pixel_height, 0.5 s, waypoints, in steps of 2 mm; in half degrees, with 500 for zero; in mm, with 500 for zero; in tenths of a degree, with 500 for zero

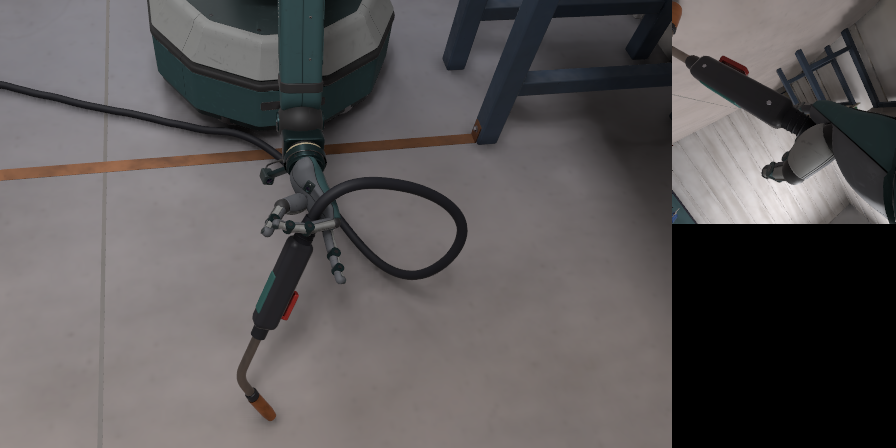R 6 751 491, -47 -20 -86, 83 25 -51, 48, tips 16 14 125, 25 135 106, 5 18 112. Base. Camera 1102, 8 81 57, 100 -10 0

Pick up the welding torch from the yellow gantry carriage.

R331254172505490523499t499501500i500500499m500500501 B500500500
